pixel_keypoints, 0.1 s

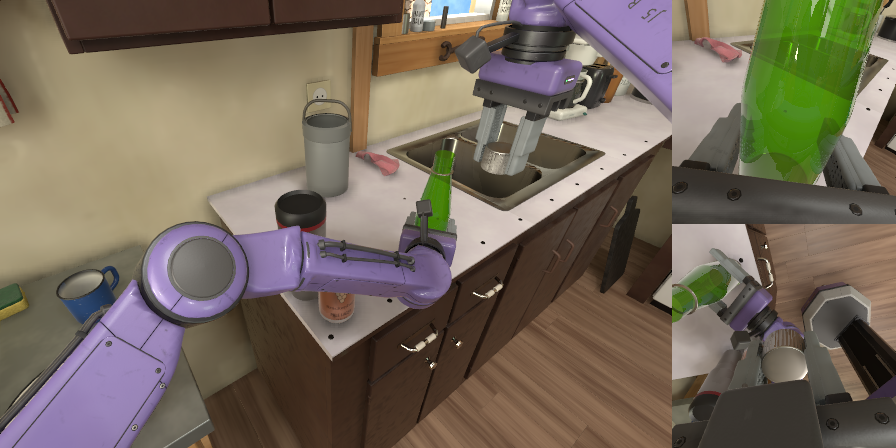R 219 -89 453, 0 80 59, 56 49 -66, 38. L 197 -1 701, 32 -42 85, 95 19 -26, 68. Camera 1423, 0 -80 -60

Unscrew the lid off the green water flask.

R699264500656400483668409540 L588541498621507493566491503
